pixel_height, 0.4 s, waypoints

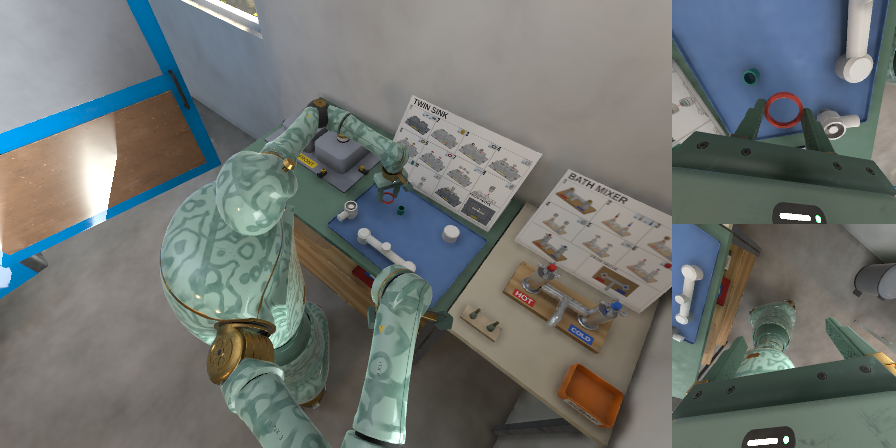R 89 686 191, 0 100 0, 1 0 -100, 110. L 168 935 756, 0 100 -1, -94 0 -34, 51. Base. Camera 1067, -2 83 56, 100 3 0

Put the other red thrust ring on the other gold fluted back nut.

R386331381500500500500 L367166157500500500492 B500500500
